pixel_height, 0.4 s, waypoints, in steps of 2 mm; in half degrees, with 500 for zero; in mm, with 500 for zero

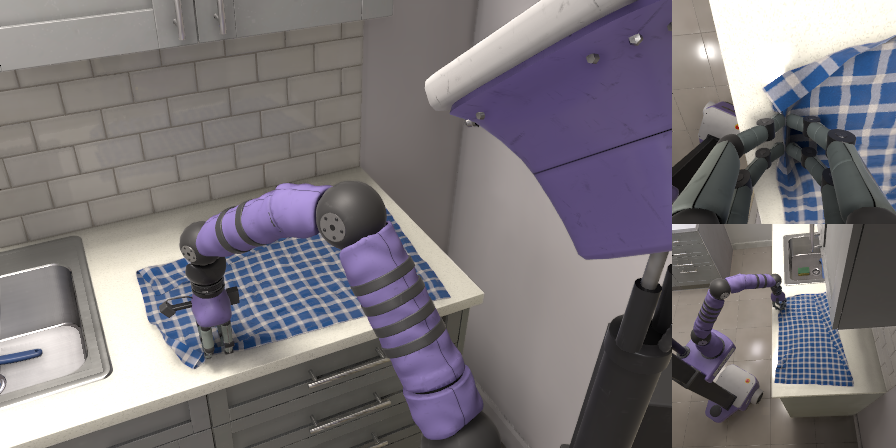R -230 925 922, 0 100 0, -36 0 93, 0, tips 19 -5 147, 18 10 147, -18 9 147, -18 -6 148. Camera 1860, 0 57 82, 100 0 0

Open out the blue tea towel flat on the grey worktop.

R216334492t500517491i500477489m500477488r500525486
